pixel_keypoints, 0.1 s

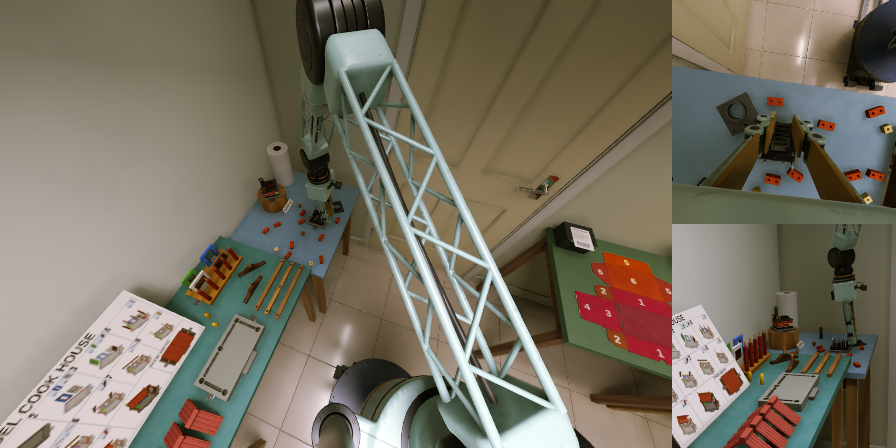R -36 -40 1107, 12 61 79, -35 77 -54, 32. Camera 944, 0 -57 -82

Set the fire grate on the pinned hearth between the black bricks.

R487462506492483502490492510
